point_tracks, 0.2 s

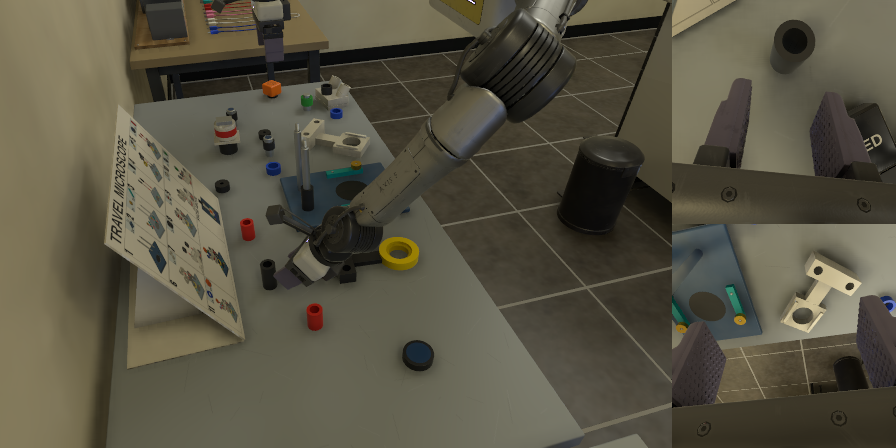R -146 -392 1103, 1 77 64, -27 -61 74, 94. L -78 81 893, -60 41 69, 40 -58 70, 44. Base. Camera 694, -1 -77 -64
0: (264.1, -12.0, 1.026)
1: (274.0, 55.3, 1.060)
2: (265.0, 37.4, 1.145)
10: (330.9, 242.1, 0.810)
11: (299.4, 256.8, 0.915)
12: (282.8, 279.9, 0.870)
base: (0.000, 0.000, 0.000)

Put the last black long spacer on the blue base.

0: (264.1, -12.0, 1.027)
1: (274.0, 55.3, 1.061)
2: (265.1, 37.5, 1.145)
10: (328.5, 243.6, 0.816)
11: (297.5, 258.0, 0.921)
12: (281.0, 281.0, 0.876)
